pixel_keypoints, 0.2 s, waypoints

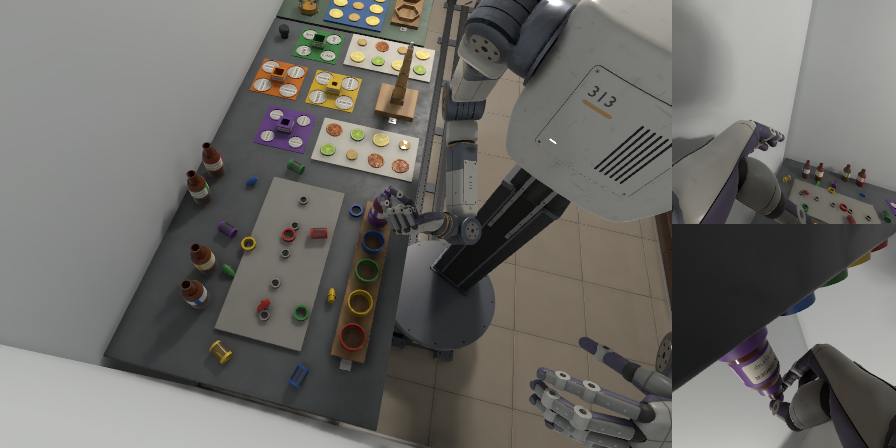R 121 -65 853, -58 -77 -26, -69 64 -35, 3, tips 16 33 124, 16 57 125, 7 45 63, -10 43 56, -22 42 51. L 273 162 434, -60 -34 72, 80 -15 59, 96, tips 15 11 123, 21 -104 125, 4 -104 125, -13 -105 122, -28 -103 103. Base. Camera 860, 5 -45 -89

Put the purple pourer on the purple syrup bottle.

R578518511552456510548463512t501519493i503481492m500500500r500500500l501499500 L860822500t500500500i500500500m500500500l500500500 B500500500
